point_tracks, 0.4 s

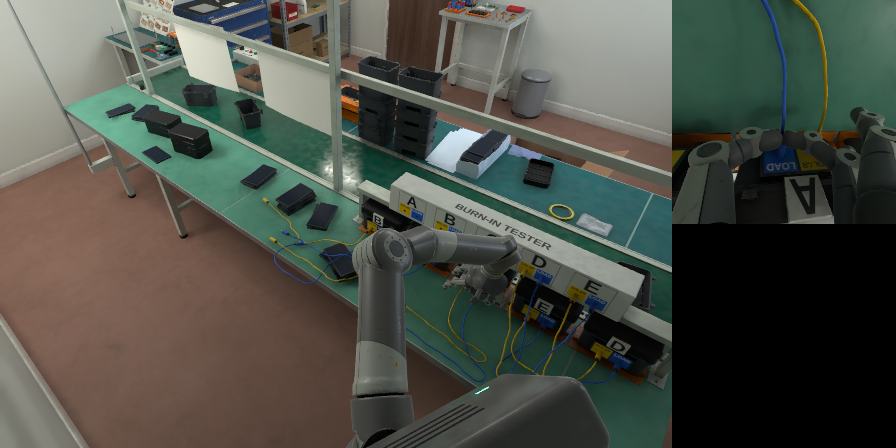R 448 225 1317, 5 54 84, -78 -50 37, 0, tips 0 -14 159, 30 95 176, 0 8 161, -30 95 176. Base. Camera 1868, -3 -74 -68
0: (485.7, 277.6, 1.217)
1: (479.1, 295.7, 1.313)
2: (473.3, 292.2, 1.321)
3: (0.000, -0.014, 0.159)
4: (0.030, 0.095, 0.176)
5: (0.000, 0.008, 0.161)
6: (-0.030, 0.095, 0.176)
base: (0.000, 0.000, 0.000)

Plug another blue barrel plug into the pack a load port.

0: (485.6, 278.0, 1.216)
1: (481.4, 297.7, 1.309)
2: (470.6, 291.1, 1.323)
3: (0.000, -0.021, 0.158)
4: (0.030, 0.123, 0.158)
5: (0.000, 0.019, 0.160)
6: (-0.030, 0.122, 0.160)
